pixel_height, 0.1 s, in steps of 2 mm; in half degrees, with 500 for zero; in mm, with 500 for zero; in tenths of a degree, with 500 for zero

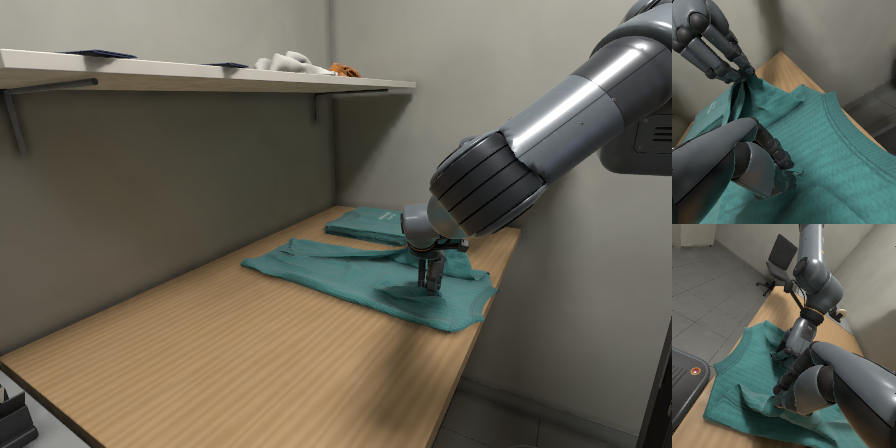R 312 324 915, 3 100 3, -69 5 -72, 0, tips 15 40 125, 24 52 125, 6 52 126, -13 48 121. L 217 430 803, -1 100 -3, -40 -4 -91, 3, tips 17 -35 124, 24 -52 125, 6 -56 125, -13 -53 121. Base. Camera 1251, -1 31 95, 100 3 0

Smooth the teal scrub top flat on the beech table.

R459230464t508544475i498473486m500485491r500500500 L432285416501500500497t500496499i499504498m500505500r500505500
